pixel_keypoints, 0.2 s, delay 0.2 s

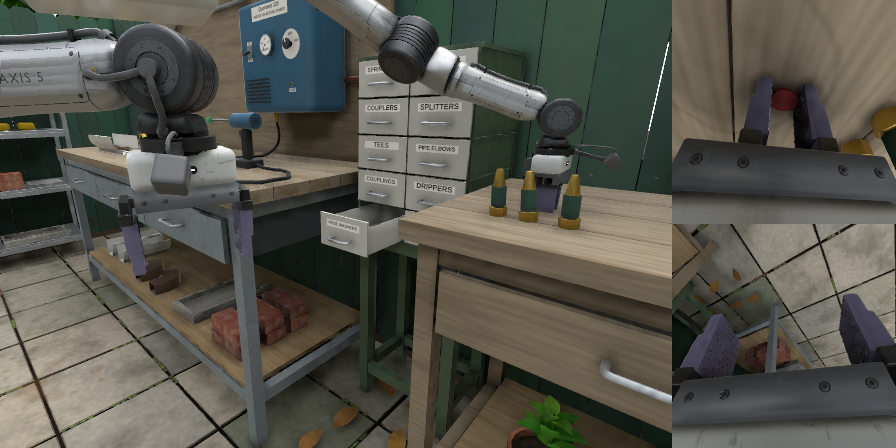R -151 26 396, 1 96 29, -88 15 -45, 94. L 436 -41 775, 2 96 29, -66 23 -71, 23. Base. Camera 1084, -1 -96 -29

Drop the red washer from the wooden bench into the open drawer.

L713357492702448496706444490 B500500500
